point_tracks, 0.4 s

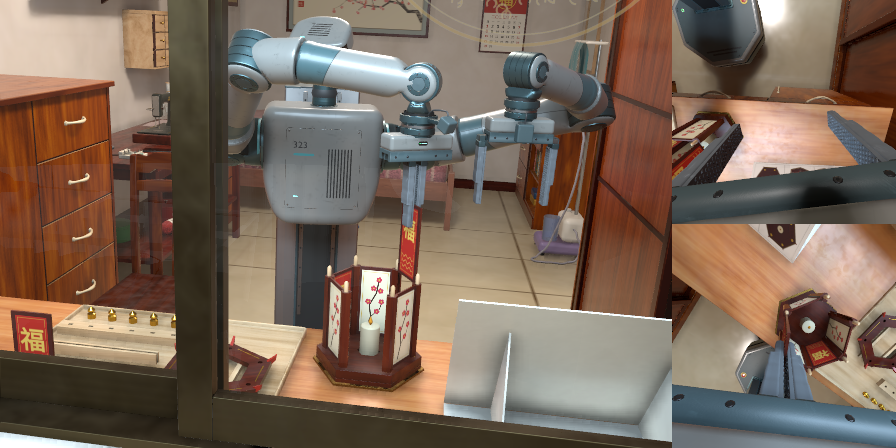R 144 -8 1317, -4 96 28, -93 7 -37, 3. L 361 -53 1420, -4 96 28, 100 3 6, 128. Base. Camera 655, 4 -96 -28
0: (414.6, 157.1, 1.284)
1: (415.3, 218.6, 1.321)
2: (404.6, 219.3, 1.313)
10: (516.5, 139.5, 1.386)
11: (544.7, 198.2, 1.425)
12: (474.4, 196.2, 1.415)
base: (0.000, 0.000, 0.000)

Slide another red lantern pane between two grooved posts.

0: (413.4, 176.8, 1.294)
1: (413.4, 237.3, 1.331)
2: (404.2, 238.0, 1.324)
10: (516.4, 139.5, 1.386)
11: (544.7, 198.2, 1.425)
12: (474.3, 196.2, 1.415)
